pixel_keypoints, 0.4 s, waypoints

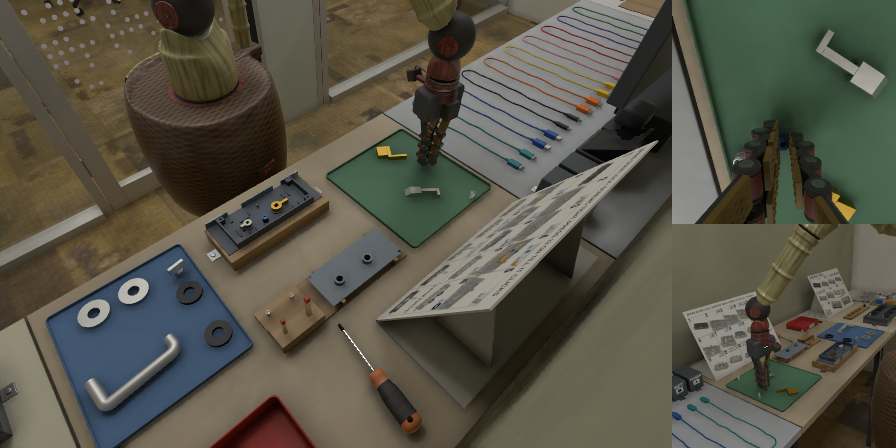R 207 -157 929, 1 63 78, -83 44 -35, 8. Base. Camera 1479, -1 -63 -77

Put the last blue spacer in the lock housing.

R563319439560388444553394447 B500500500
